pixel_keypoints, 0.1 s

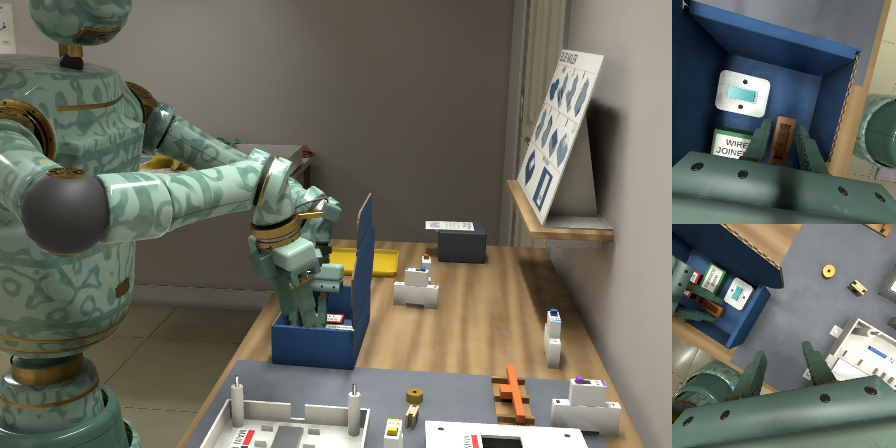R -56 129 1101, 20 90 39, 58 21 -79, 50. L -51 188 1306, -6 100 -1, -99 -6 15, 35. Base. Camera 533, 1 -97 -25

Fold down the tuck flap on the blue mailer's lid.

R443521500 L475541496455642496486645496 B500500500
